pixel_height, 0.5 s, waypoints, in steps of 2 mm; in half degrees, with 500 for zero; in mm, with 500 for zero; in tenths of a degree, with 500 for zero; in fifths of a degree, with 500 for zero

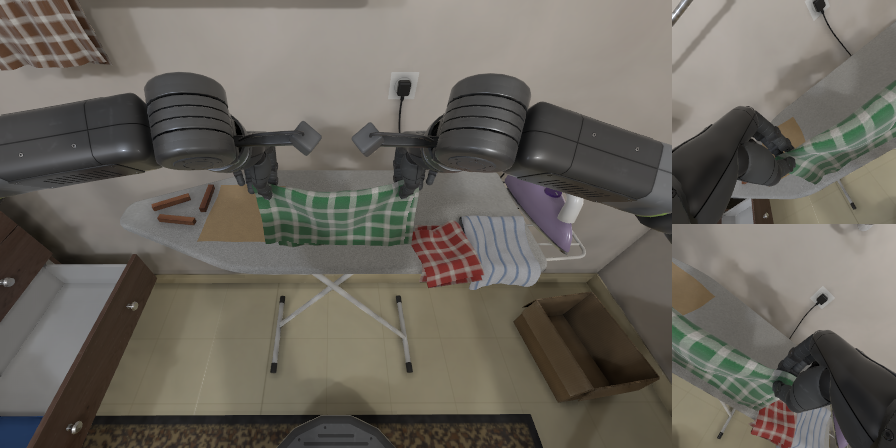R 112 333 370, -1 100 9, -5 -9 99, 0, tips 16 39 123, 21 54 125, 4 53 125, -13 52 121, -28 52 109. L -113 332 368, 0 100 8, -4 8 -100, 0, tips 15 -39 124, 22 -53 126, 4 -54 125, -12 -47 122, -28 -51 109. Base. Head 0 49. Camera 1484, 0 75 66, 100 0 0

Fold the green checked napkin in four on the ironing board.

R403197567499500500500t500503499i500498499m500499499r501500500l500501500 L270197567499500500501t501494498i498507498m501502499r500500500l500499501 B500500500 E500500
